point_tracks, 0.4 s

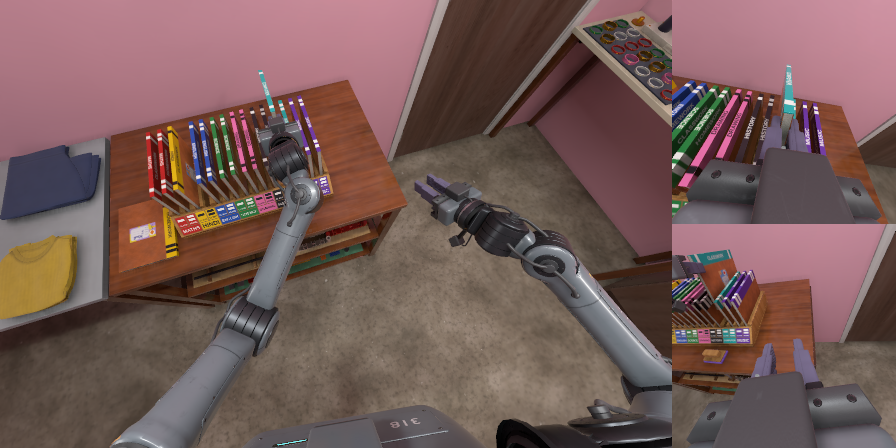R 224 -101 611, -44 -58 69, 87 -46 18, 28. L -161 -274 653, -29 -70 65, 95 -29 11, 12. Base. Camera 789, 0 -36 -93
0: (462.7, 208.5, 0.529)
1: (416.6, 187.0, 0.607)
2: (431.9, 178.8, 0.615)
10: (281.8, 142.6, 0.575)
11: (280.8, 119.5, 0.654)
12: (269.3, 122.3, 0.651)
base: (0.000, 0.000, 0.000)

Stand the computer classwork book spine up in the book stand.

0: (462.7, 208.3, 0.529)
1: (416.6, 186.8, 0.607)
2: (431.9, 178.7, 0.615)
10: (285.4, 154.4, 0.598)
11: (281.3, 128.6, 0.672)
12: (274.2, 130.4, 0.670)
